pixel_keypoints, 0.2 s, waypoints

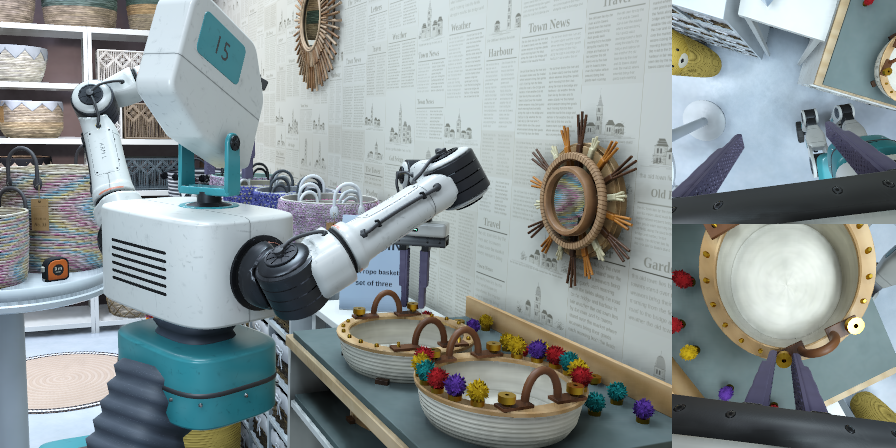R 158 158 1498, -2 99 15, -95 -6 30, 24. L -240 -117 1625, -2 99 14, 70 11 -70, 128. Base. Camera 1274, 2 -99 -14

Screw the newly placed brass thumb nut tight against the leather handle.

R578527500580614501571612499 L392339500 B500500500
